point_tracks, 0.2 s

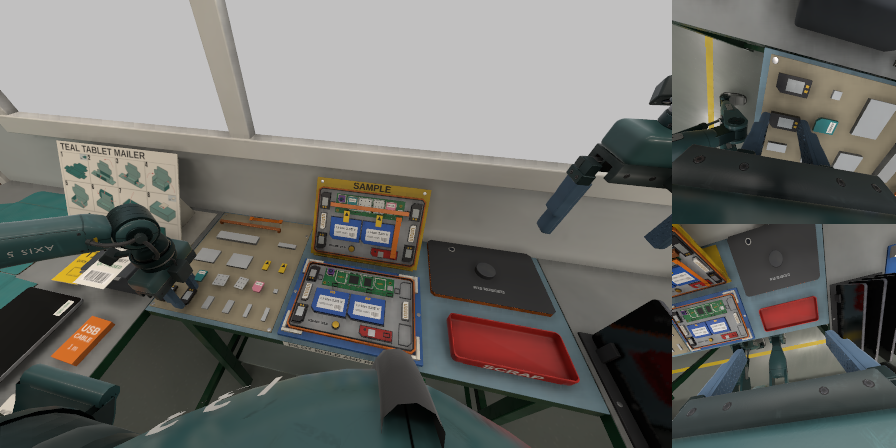R 324 6 300, 0 73 69, 98 14 -15, 110. L -336 155 553, -1 73 69, 21 -67 71, 39. Base. Head 12 43. Camera 1269, 0 -73 -69
0: (704.3, 130.5, 0.217)
1: (543.2, 220.3, 0.310)
2: (665.9, 236.0, 0.290)
10: (158.3, 258.9, 0.470)
11: (192.4, 281.5, 0.574)
12: (175.4, 304.7, 0.531)
base: (0.000, 0.000, 0.000)
head: (0.209, 0.758)

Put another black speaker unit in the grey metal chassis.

10: (156.7, 256.3, 0.463)
11: (191.0, 280.4, 0.565)
12: (174.9, 302.1, 0.526)
